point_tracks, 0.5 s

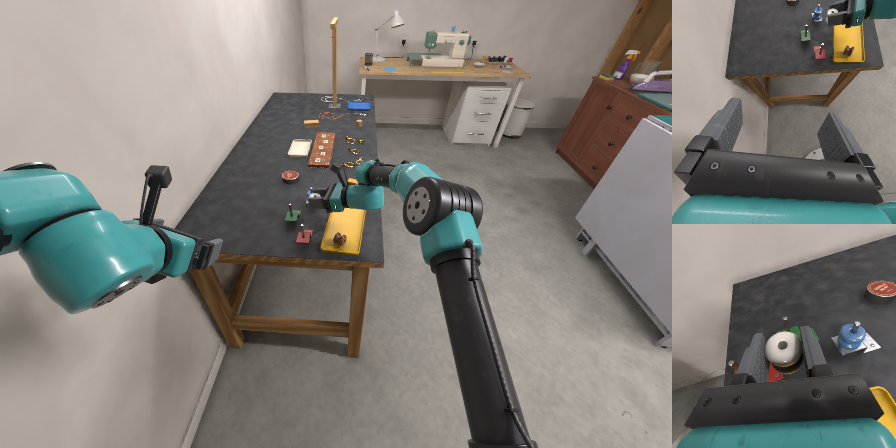R -70 -85 967, -93 0 36, 27 -64 72, 39. L -255 28 488, -3 -7 100, 94 33 5, 94. Camera 708, 0 -75 -67
0: (348.3, 196.1, 0.923)
1: (311.2, 202.7, 0.945)
2: (317.0, 192.4, 0.988)
10: (137.2, 251.2, 0.368)
11: (216.4, 250.3, 0.491)
12: (150.9, 228.5, 0.485)

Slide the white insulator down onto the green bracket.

0: (334.5, 194.7, 0.934)
1: (300.3, 197.8, 0.969)
2: (302.4, 194.4, 0.984)
